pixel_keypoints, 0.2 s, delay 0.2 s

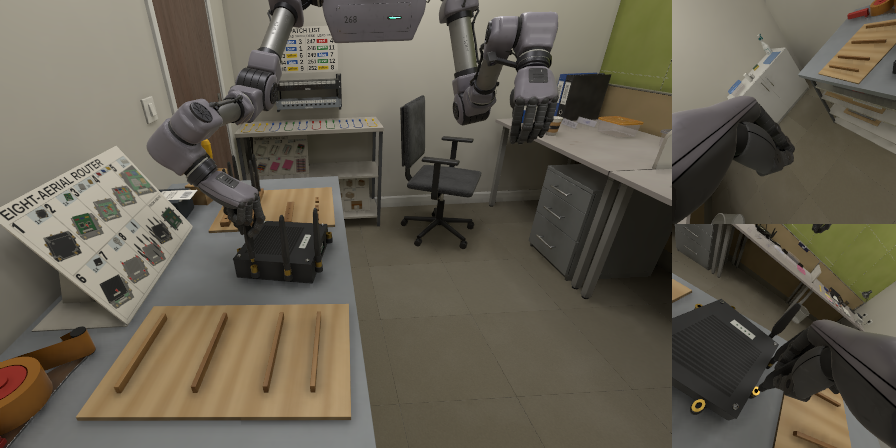R -192 11 761, 8 88 47, 99 -2 -12, 4, tips 15 37 124, 21 57 126, 5 56 125, -12 43 56, -28 40 51. L 381 -183 741, 3 89 46, 28 -45 85, 0, tips 14 -39 124, 21 -48 125, 5 -49 125, -11 -51 122, -29 -52 109. Base. Camera 1366, -3 -88 -47

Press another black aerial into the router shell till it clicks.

R401431503408508502416509503t504533483i498480491m500483491r500500500l500500500 L690278500t501497499i500497500m500501499r499499500l500500500 B500500500
